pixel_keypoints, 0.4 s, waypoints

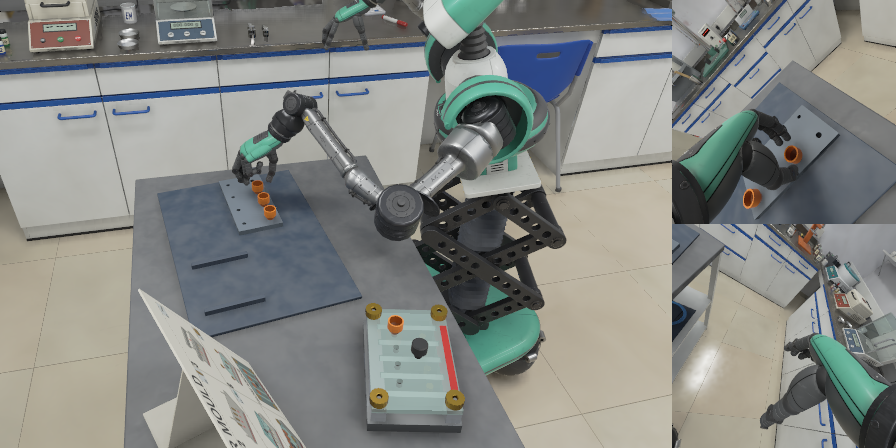R 30 -524 1716, -3 79 61, -100 -4 0, 96, tips 15 -12 123, 21 106 124, 4 106 125, -13 107 122, -28 104 102. L -189 -112 1409, -3 79 61, 99 -4 10, 38, tips 15 -20 124, 24 -73 126, 6 -73 126, -9 -40 65, -21 -39 59. Base. Camera 844, 3 -79 -61

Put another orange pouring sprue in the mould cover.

R511171500 L418376509432440508411440509t500501500i500500500m500500500r500500499l500500500 B500500500
